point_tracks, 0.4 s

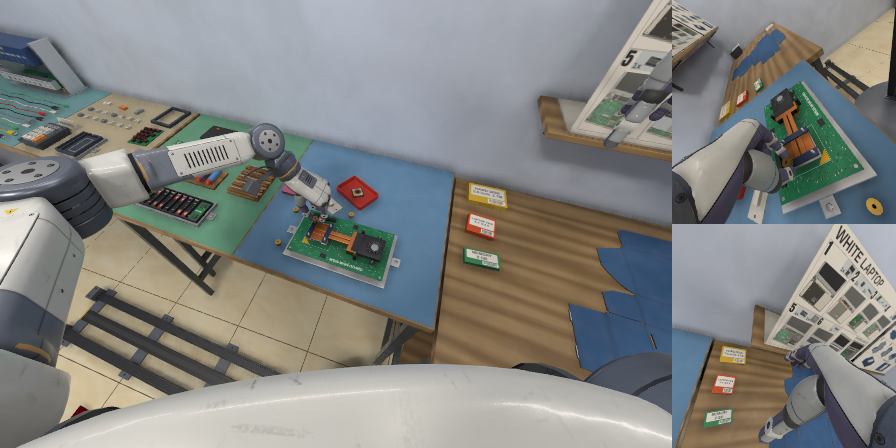R 416 -146 351, 0 59 81, 73 -55 40, 96, tips 15 -12 123, 21 106 124, 4 106 125, -13 107 122, -28 104 102. L -55 -17 637, -1 59 81, -96 -23 16, 2, tips 15 -36 124, 16 -61 125, 7 -45 62, -10 -42 56, -22 -42 51. Base. Head -5 54. Camera 565, 0 -59 -81
0: (735.7, 14.3, 0.254)
1: (614.1, 137.8, 0.328)
2: (634.4, 106.6, 0.375)
3: (0.015, -0.012, 0.123)
4: (0.021, 0.106, 0.124)
5: (0.004, 0.106, 0.125)
6: (-0.013, 0.107, 0.122)
7: (-0.028, 0.104, 0.102)
10: (310.4, 183.4, 0.540)
11: (309.7, 215.7, 0.639)
12: (317.8, 217.6, 0.635)
13: (0.015, -0.036, 0.124)
14: (0.016, -0.061, 0.125)
15: (0.007, -0.045, 0.062)
16: (-0.010, -0.042, 0.056)
17: (-0.022, -0.042, 0.051)
base: (0.000, 0.000, 0.000)
head: (-0.088, 0.941)

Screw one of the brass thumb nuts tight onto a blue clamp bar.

0: (736.8, 14.8, 0.254)
1: (614.9, 138.1, 0.328)
2: (635.0, 106.9, 0.375)
10: (310.4, 184.4, 0.539)
11: (313.1, 214.4, 0.642)
12: (314.8, 220.3, 0.631)
13: (0.016, -0.046, 0.121)
14: (0.017, -0.050, 0.122)
16: (-0.010, -0.042, 0.057)
17: (-0.021, -0.041, 0.051)
